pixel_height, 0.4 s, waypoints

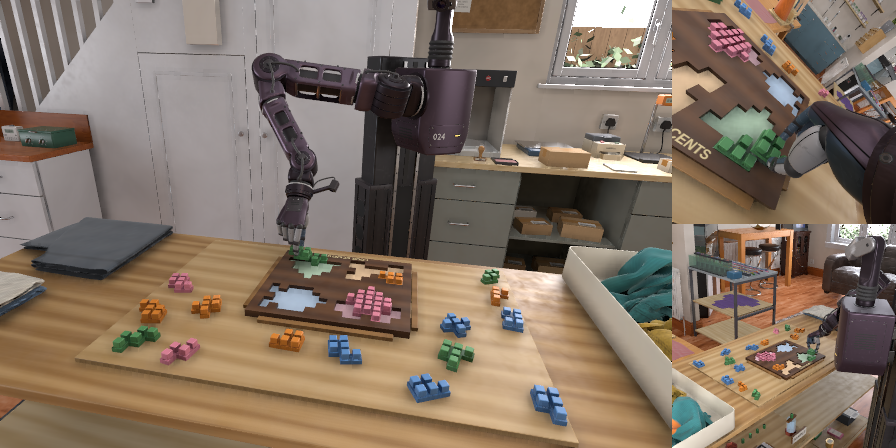R -75 387 832, 0 100 0, -18 0 -98, 17, tips 12 18 104, 12 57 105, 6 38 53, -9 36 47, -18 35 43. Base. Camera 444, 1 36 93, 100 -3 0

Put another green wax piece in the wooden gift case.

R298249055500500499485t501511498i501489498m500500500r500500500l501499501
